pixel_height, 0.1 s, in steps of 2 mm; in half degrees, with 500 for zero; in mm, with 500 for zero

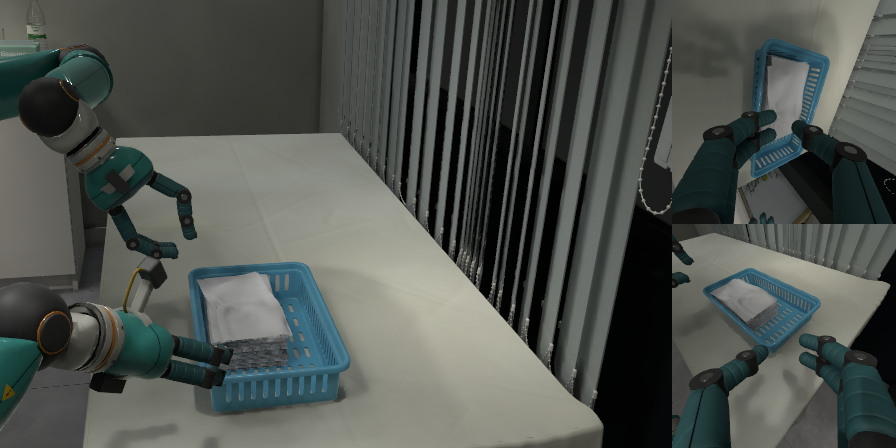R -131 438 689, 44 54 72, 85 0 -52, 33, tips 0 -26 145, 12 24 146, -12 24 146. L -199 415 941, 62 78 12, 73 -62 30, 16, tips 0 17 146, 12 -16 147, -12 -16 147. Camera 1315, 2 38 93, 100 -4 0

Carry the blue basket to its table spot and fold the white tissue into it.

R195354439500500500501t500500500i500500500m500500500 L166220461501506494501t500501500i500500500m500500500
